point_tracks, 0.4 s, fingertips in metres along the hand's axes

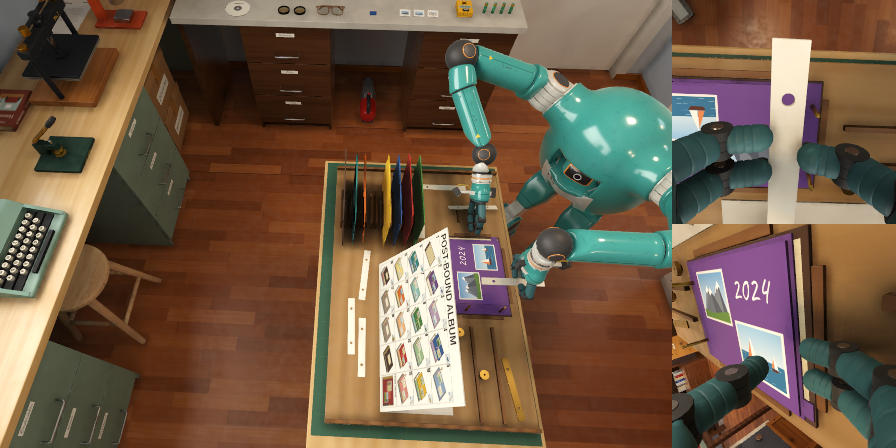R 445 15 1301, -2 97 23, 7 -23 97, 21, tips 0 -19 145, 12 18 147, -12 20 147. L 493 156 1105, 6 48 88, -6 88 -48, 14, tips 0 16 130, 12 -14 130, -12 -14 130. Base. Camera 2002, 0 -48 -88
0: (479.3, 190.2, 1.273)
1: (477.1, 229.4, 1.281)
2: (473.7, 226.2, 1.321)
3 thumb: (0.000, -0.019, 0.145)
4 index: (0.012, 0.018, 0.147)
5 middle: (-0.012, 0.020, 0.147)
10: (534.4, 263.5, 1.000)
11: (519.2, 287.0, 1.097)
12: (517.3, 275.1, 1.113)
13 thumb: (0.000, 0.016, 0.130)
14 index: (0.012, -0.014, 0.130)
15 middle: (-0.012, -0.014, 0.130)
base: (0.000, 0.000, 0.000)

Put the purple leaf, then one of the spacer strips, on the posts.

0: (479.5, 173.5, 1.279)
1: (479.5, 212.2, 1.266)
2: (475.8, 211.7, 1.306)
3 thumb: (0.000, -0.020, 0.145)
4 index: (0.012, 0.019, 0.147)
5 middle: (-0.012, 0.018, 0.147)
10: (534.2, 263.5, 1.000)
11: (518.7, 284.5, 1.100)
12: (517.5, 277.5, 1.110)
13 thumb: (0.000, 0.013, 0.129)
14 index: (0.012, -0.013, 0.130)
15 middle: (-0.012, -0.012, 0.129)
